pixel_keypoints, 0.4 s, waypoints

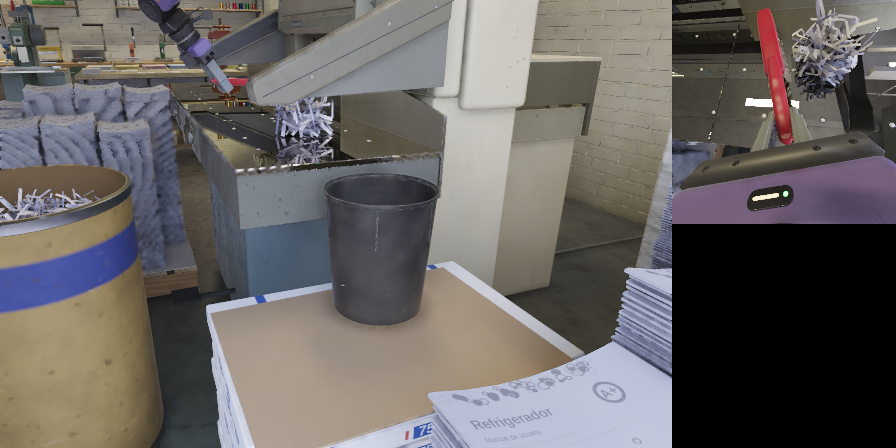R -308 -380 1358, 47 62 63, 62 27 -74, 22. Camera 1158, 0 -93 -36

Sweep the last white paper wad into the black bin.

R366281526392332519394332531
